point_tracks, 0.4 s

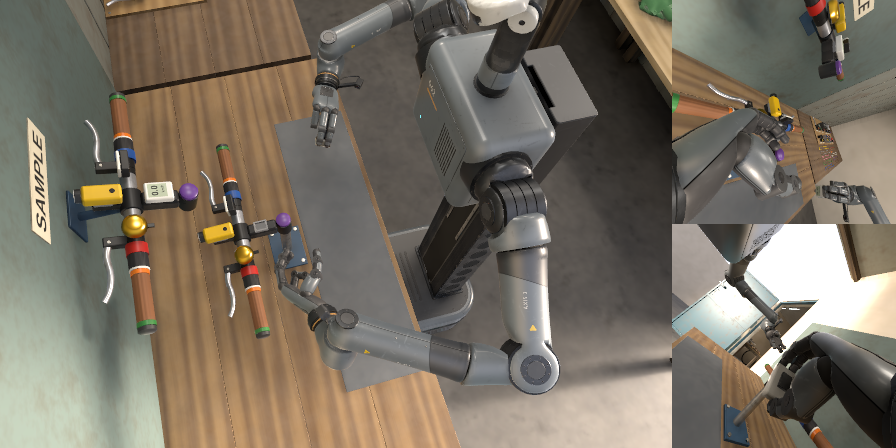R -32 -223 1343, -20 93 30, 4 32 -95, 48, tips 16 15 123, 27 79 124, 6 80 125, -14 43 56. L -75 69 1116, 11 -89 45, 92 -7 -37, 51, tips 17 -13 123, 27 -81 124, 6 -81 125, -13 -41 67. Base. Camera 2210, 3 -41 -91
0: (331.9, 91.7, 1.307)
1: (322.4, 135.8, 1.375)
2: (323.0, 140.0, 1.311)
3: (0.016, 0.015, 0.123)
4: (0.027, 0.079, 0.124)
5: (0.006, 0.080, 0.125)
6: (-0.014, 0.043, 0.056)
10: (292.7, 307.8, 1.063)
11: (315.7, 254.0, 1.103)
12: (286.2, 255.6, 1.129)
13: (0.017, -0.013, 0.123)
14: (0.027, -0.081, 0.124)
15: (0.006, -0.081, 0.125)
16: (-0.013, -0.041, 0.067)
base: (0.000, 0.000, 0.000)

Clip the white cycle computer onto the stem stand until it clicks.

0: (325.3, 106.2, 1.269)
1: (315.3, 155.1, 1.288)
2: (314.4, 150.8, 1.235)
3: (0.019, 0.042, 0.118)
4: (0.026, 0.066, 0.122)
5: (0.006, 0.066, 0.121)
6: (-0.013, 0.042, 0.057)
10: (287.8, 258.6, 1.094)
11: (316.7, 213.4, 1.144)
12: (286.3, 209.3, 1.158)
13: (0.017, -0.012, 0.123)
15: (0.006, -0.081, 0.124)
base: (0.000, 0.000, 0.001)
